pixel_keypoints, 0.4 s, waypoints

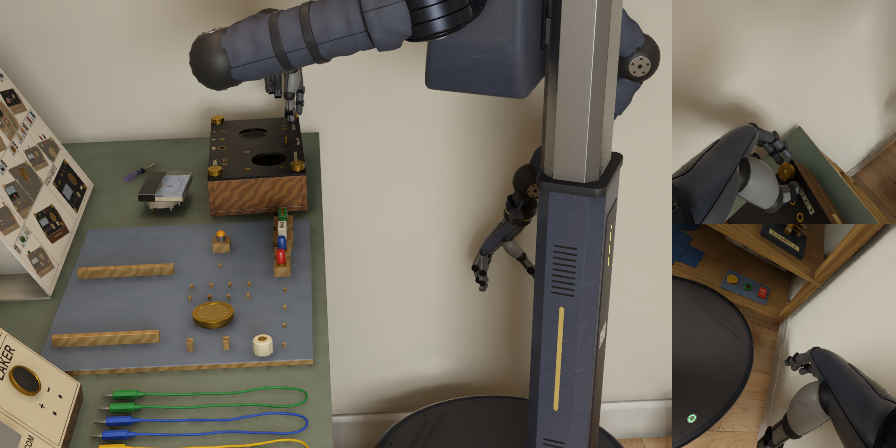R 357 116 2306, 35 89 31, -88 19 44, 96, tips 15 -12 123, 21 106 124, 4 106 125, -13 107 122, -28 104 102. L -84 -216 2161, 4 90 43, -9 43 -90, 32, tips 15 -23 124, 24 -70 125, 6 -70 125, -10 -40 66, -22 -39 59. Base. Camera 1658, -4 -90 -44

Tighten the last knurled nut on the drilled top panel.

R653505500698575500645589500t500500500i500500500r500500500 L453243500461339500450325500t500500500i500500500r500499499l501500500 B500500500
